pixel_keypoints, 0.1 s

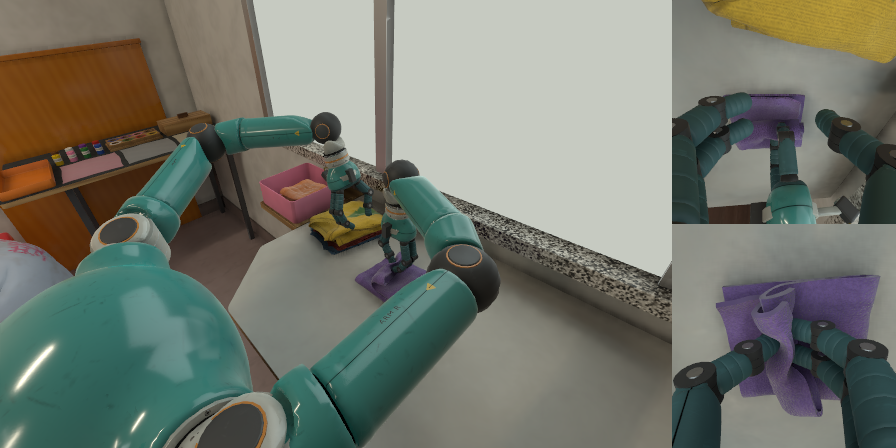R 148 96 829, 6 82 56, 61 42 -67, 4, tips 0 -12 144, 12 9 145, -12 10 145. L 56 -18 864, 34 87 37, 77 -48 42, 49, tips 0 34 145, 12 -33 146, -12 -32 146. Base. Camera 598, -8 -83 -56

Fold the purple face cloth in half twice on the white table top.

R561498503556555500561560506t500507497i500494497m500496498 L505424500531478502510499498t500500500i500500500m500500500 B500500500
